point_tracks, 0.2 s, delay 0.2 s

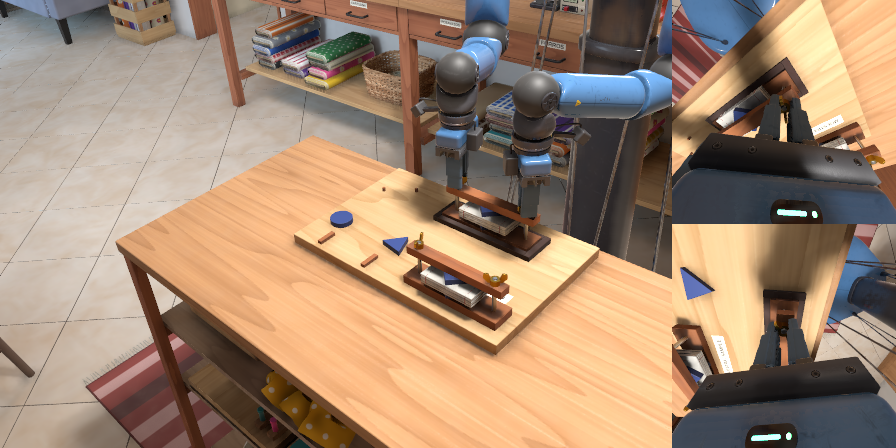R 240 -89 1346, 11 81 57, 52 -53 67, 15. L 351 -31 1246, 10 81 57, -3 58 -82, 15. Base. Camera 837, -10 -81 -57
0: (456.2, 123.6, 1.278)
1: (452.9, 182.5, 1.334)
2: (459.9, 173.8, 1.358)
10: (530.7, 148.4, 1.177)
11: (528.5, 211.3, 1.231)
12: (524.6, 200.6, 1.260)
base: (0.000, 0.000, 0.000)

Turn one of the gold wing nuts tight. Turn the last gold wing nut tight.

0: (456.2, 123.6, 1.278)
1: (448.8, 179.4, 1.345)
2: (463.9, 176.7, 1.347)
10: (531.5, 148.1, 1.178)
11: (521.6, 209.2, 1.239)
12: (532.2, 202.2, 1.254)
